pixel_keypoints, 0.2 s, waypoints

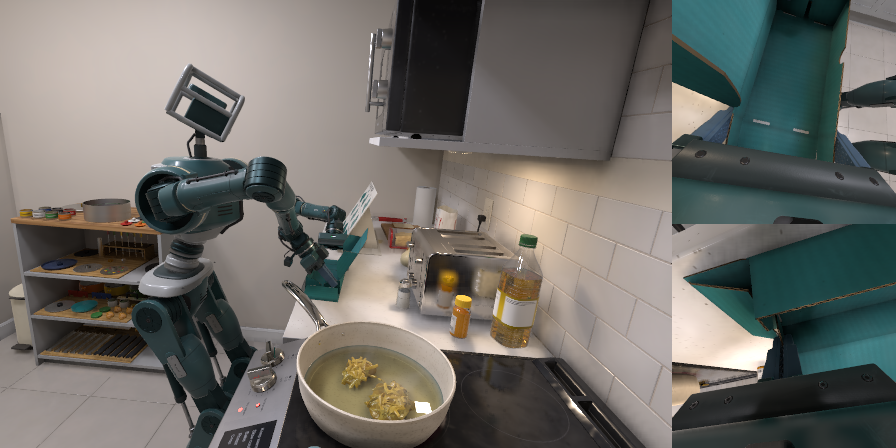R -8 180 1069, 62 78 12, 13 -25 96, 2. L -19 152 1265, -9 91 -41, -99 -7 7, 110. Base. Camera 470, 6 -97 -24

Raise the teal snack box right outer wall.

R467547506496587504496585496 L497516501477560501509563501 B500500500
